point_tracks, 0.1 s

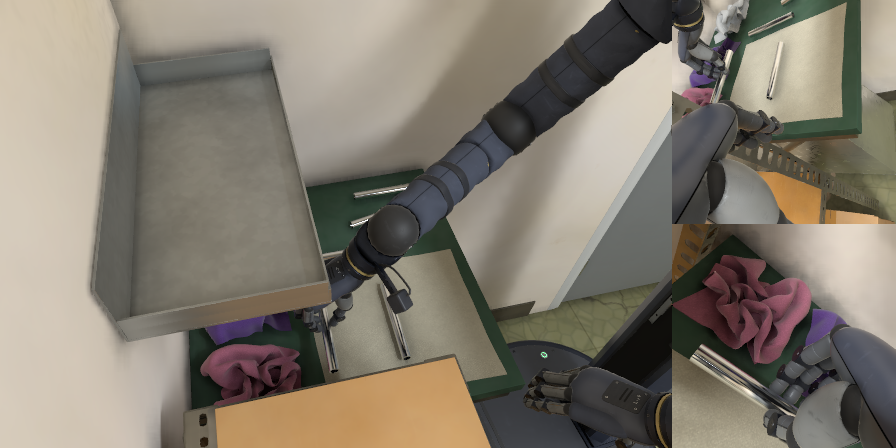R -16 164 848, 0 64 76, -97 17 -14, 12, tips 15 34 124, 21 62 125, 4 62 125, -13 61 121, -28 58 109. L 323 254 666, 0 65 76, 69 55 -47, 96, tips 15 12 123, 21 -106 124, 4 -106 125, -13 -107 122, -28 -104 102. Camera 818, -1 -64 -76
0: (323.9, 281.0, 0.757)
1: (334.6, 318.9, 0.851)
2: (315.7, 322.8, 0.846)
3: (0.015, 0.034, 0.124)
4: (0.021, 0.062, 0.125)
5: (0.004, 0.062, 0.125)
6: (-0.013, 0.061, 0.121)
7: (-0.028, 0.058, 0.109)
10: (619.2, 378.4, 0.575)
11: (622.4, 449.6, 0.639)
12: (541.5, 384.9, 0.694)
13: (0.015, 0.012, 0.123)
14: (0.021, -0.106, 0.124)
15: (0.004, -0.106, 0.125)
16: (-0.013, -0.107, 0.122)
17: (-0.028, -0.104, 0.102)

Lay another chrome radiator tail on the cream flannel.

0: (340.7, 276.4, 0.761)
1: (345.9, 315.4, 0.854)
2: (334.3, 317.8, 0.851)
3: (0.016, 0.047, 0.120)
4: (0.021, 0.055, 0.123)
5: (0.004, 0.057, 0.123)
6: (-0.013, 0.060, 0.122)
7: (-0.027, 0.058, 0.109)
10: (619.4, 378.0, 0.575)
11: (622.6, 449.3, 0.639)
12: (541.7, 384.7, 0.694)
